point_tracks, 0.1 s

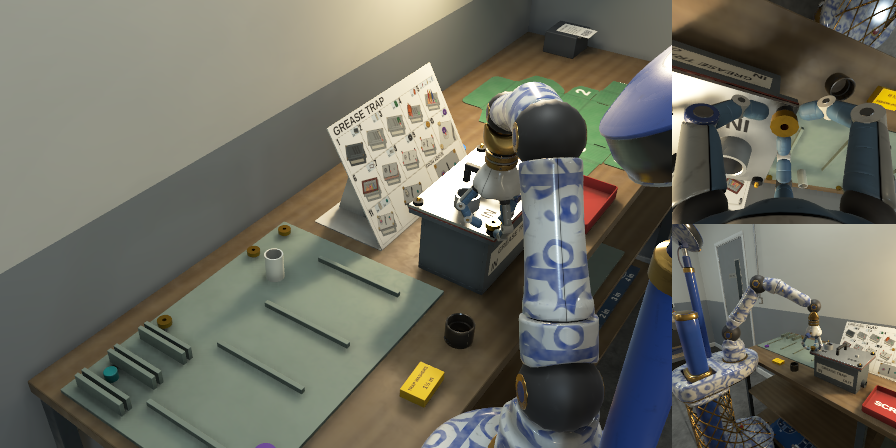R 303 10 1481, 1 81 58, -75 39 -53, 38, tips 0 -27 133, 23 13 132, -23 13 132. Base. Camera 1057, -1 -81 -59
0: (498.1, 175.5, 1.411)
1: (500.5, 222.1, 1.497)
2: (481.4, 233.9, 1.466)
3: (0.000, -0.027, 0.133)
4: (0.023, 0.013, 0.132)
5: (-0.023, 0.013, 0.132)
base: (0.000, 0.000, 0.000)

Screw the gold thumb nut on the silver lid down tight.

0: (497.9, 175.3, 1.410)
1: (497.7, 223.9, 1.491)
2: (484.0, 231.8, 1.470)
3: (0.000, -0.016, 0.133)
4: (0.015, 0.008, 0.132)
5: (-0.015, 0.008, 0.132)
